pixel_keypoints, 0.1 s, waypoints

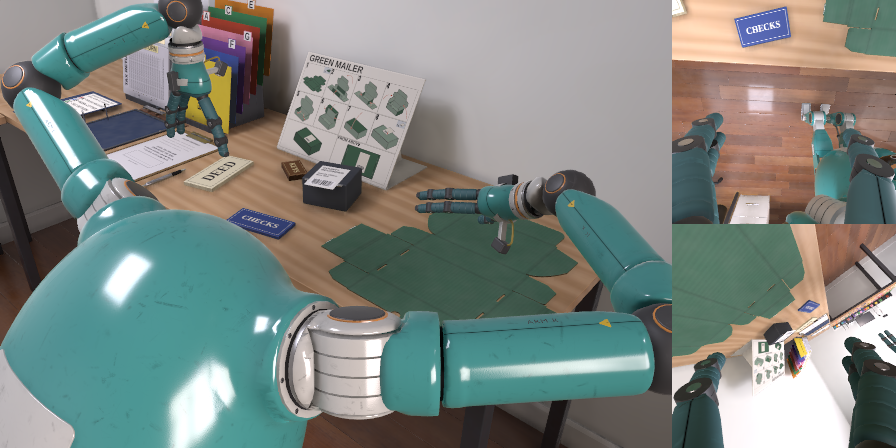R 213 -24 1066, -54 8 84, -83 -20 -51, 126, tips 0 -75 146, 12 74 147, -12 74 147. L -258 -161 1118, 1 86 51, 74 34 -59, 126, tips 0 75 145, 12 -74 147, -12 -74 147. Base. Camera 1487, 0 -86 -51

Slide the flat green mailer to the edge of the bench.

R682480498671521491604498514t500500500i500500500m500500500 L354277500387386500340357500 B501499500
